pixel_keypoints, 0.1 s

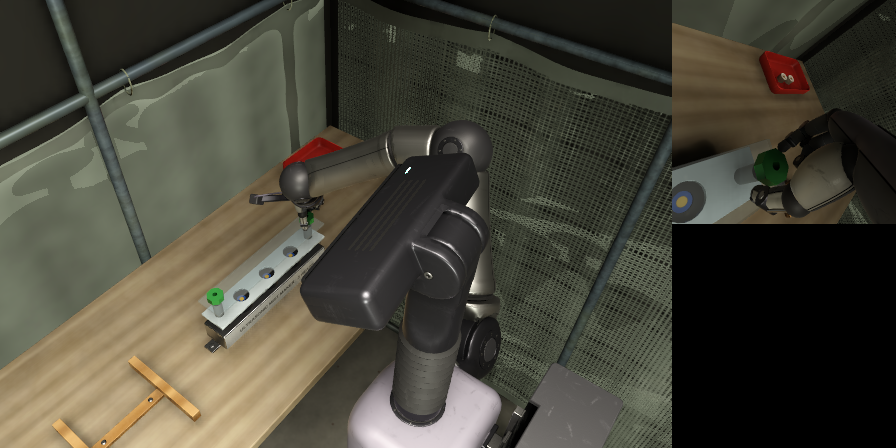R -59 -16 1216, 1 71 70, 15 -69 70, 26, tips 12 12 104, 12 66 106, 5 36 61, -8 33 54. Base. Camera 977, -1 -71 -71

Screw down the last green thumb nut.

R468421499474498501465477498t499499500i500500500m500500501r500500501 B500500500
